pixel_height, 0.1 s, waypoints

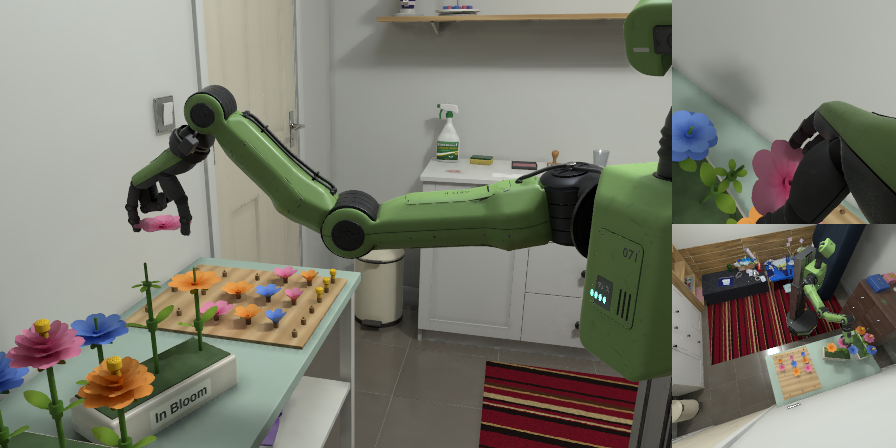R -297 310 971, 1 100 5, -97 0 23, 50, tips 15 3 124, 15 92 125, 6 43 69, -10 41 61. Base. Camera 643, 0 30 95, 100 1 0

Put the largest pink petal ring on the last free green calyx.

R144245310500498500486t500502501i500497500m500500500r500499501 B500500501
